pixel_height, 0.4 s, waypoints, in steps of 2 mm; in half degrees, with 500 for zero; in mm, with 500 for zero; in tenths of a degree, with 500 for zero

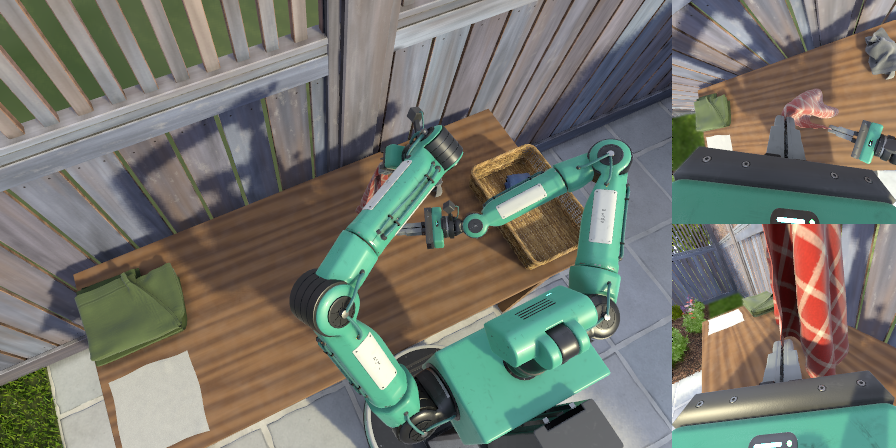R 195 1239 572, -97 25 2, 3 2 100, 2. L 123 945 595, -40 86 32, 91 41 7, 2. Base. Camera 2326, 1 90 43, 100 -1 0

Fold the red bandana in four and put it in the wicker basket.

R402233544500503487498 L374173686494529500499 B500500500
